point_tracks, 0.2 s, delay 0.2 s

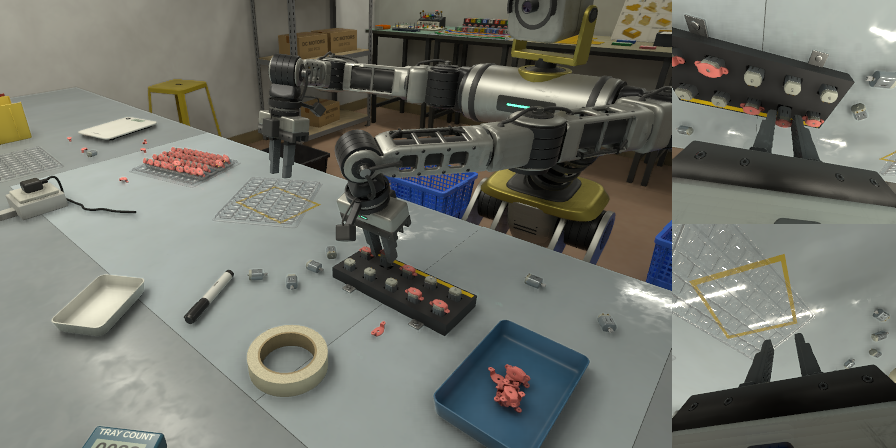R -121 -118 1003, -10 93 36, 73 32 -60, 31. L 84 48 802, 25 70 67, -73 -31 60, 23. Base. Camera 486, -2 -88 -48
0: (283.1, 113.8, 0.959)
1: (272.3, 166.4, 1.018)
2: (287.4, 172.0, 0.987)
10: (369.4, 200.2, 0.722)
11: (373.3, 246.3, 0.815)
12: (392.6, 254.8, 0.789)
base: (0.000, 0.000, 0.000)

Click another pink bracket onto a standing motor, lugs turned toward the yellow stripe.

0: (283.1, 113.9, 0.959)
1: (272.3, 166.5, 1.018)
2: (287.4, 172.2, 0.987)
10: (370.0, 201.0, 0.723)
11: (378.8, 249.1, 0.809)
12: (387.9, 253.1, 0.797)
